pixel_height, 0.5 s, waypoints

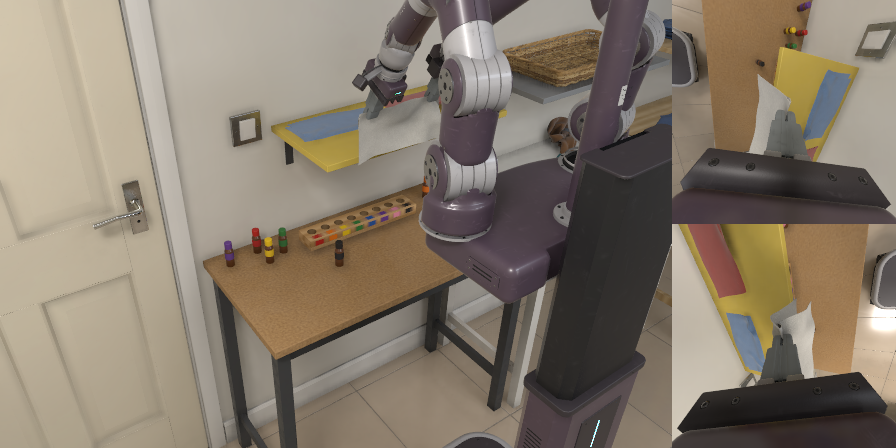R 223 544 1411, -26 88 39, 48 47 -74, 2. L 72 544 1313, -26 89 39, -49 -46 74, 2. Base. Camera 1027, -1 54 84, 100 2 0

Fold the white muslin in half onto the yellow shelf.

R425091485503500502498 L365107485502500502498 B500500500
